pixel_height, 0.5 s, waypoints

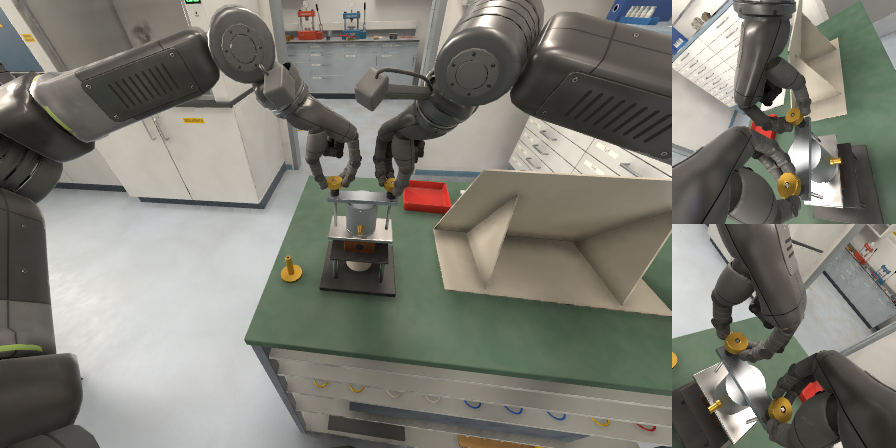R 90 229 363, 1 100 -1, -30 1 96, 21, tips 16 29 124, 24 63 125, 6 65 125, -10 40 59, -21 40 53. L -9 227 376, -1 100 0, -93 -1 -37, 20, tips 15 -29 124, 24 -64 126, 6 -64 125, -10 -40 59, -21 -40 53. Base. Head 18 37. Camera 464, -2 66 75, 100 2 0

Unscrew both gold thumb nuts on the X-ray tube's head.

R392182235500374501485t501517495i498491497m500492497r500501498l500501498 L334178237501374499485t501484496i498510497m499508497r500498497l500499498 B500500500
